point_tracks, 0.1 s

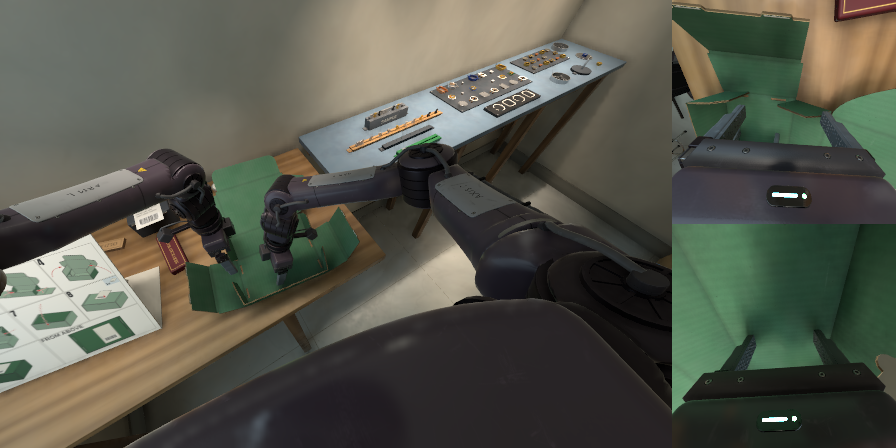R -177 127 738, -24 64 73, 42 75 -52, 83. L -292 77 686, 2 61 79, -42 -71 56, 109. Base. Camera 697, 0 -57 -82
0: (277.4, 242.8, 0.650)
1: (269.6, 252.3, 0.765)
2: (279.9, 282.0, 0.711)
10: (208.8, 224.7, 0.591)
11: (223.1, 234.0, 0.722)
12: (231.9, 270.9, 0.649)
base: (0.000, 0.000, 0.000)

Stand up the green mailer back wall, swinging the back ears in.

0: (278.7, 245.5, 0.662)
1: (270.8, 254.5, 0.777)
2: (281.1, 283.9, 0.723)
10: (209.7, 231.2, 0.578)
11: (224.6, 240.8, 0.708)
12: (233.0, 278.4, 0.633)
